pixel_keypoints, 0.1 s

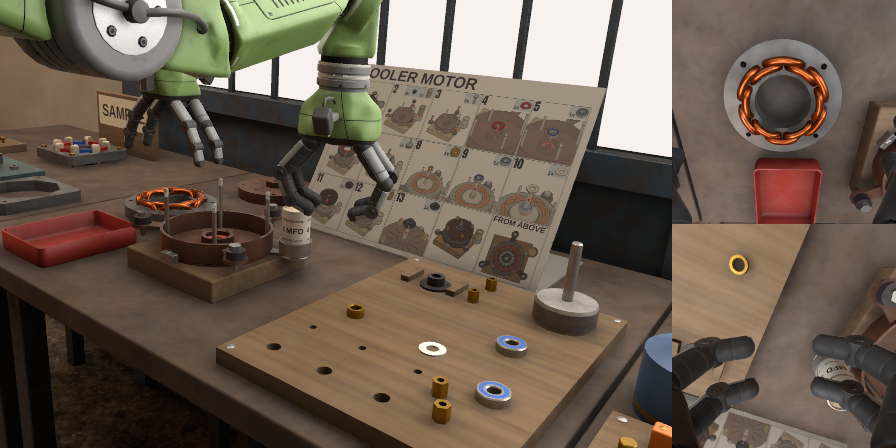R -2 -11 756, -7 95 30, -97 -13 19, 40, tips 18 -28 131, 18 28 131, -18 28 130, -18 -28 130. L -266 -113 1019, -6 95 30, 78 23 -58, 126, tips 18 90 136, 18 -90 136, -18 -90 136, -18 90 136. Base. Camera 307, 6 -95 -30

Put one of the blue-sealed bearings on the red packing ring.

R549363461568522461513512465t500500500i500500500m500500500r500500500 L334282500t500500500i500500500m500500500r500500500 B500500500
